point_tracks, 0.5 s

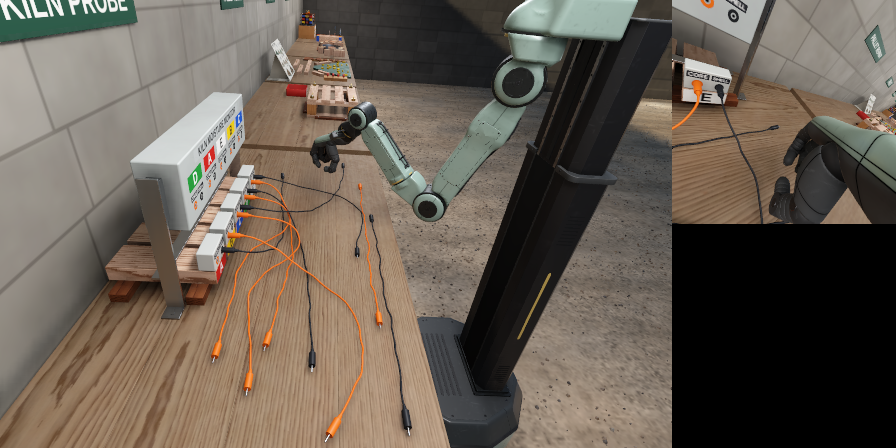R -47 -192 1292, -15 84 53, -65 -49 59, 9, tips 22 36 129, 24 77 130, 7 52 90, -13 48 80. Base. Camera 622, 6 -84 -53
0: (326.4, 136.3, 1.228)
1: (324.4, 170.5, 1.283)
2: (319.3, 167.2, 1.300)
3: (0.022, 0.036, 0.129)
4: (0.024, 0.077, 0.130)
5: (0.007, 0.052, 0.090)
6: (-0.013, 0.048, 0.080)
base: (0.000, 0.000, 0.000)

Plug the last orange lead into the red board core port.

0: (345.4, 142.6, 1.242)
1: (346.1, 173.4, 1.316)
2: (339.3, 170.6, 1.327)
base: (0.000, 0.000, 0.001)
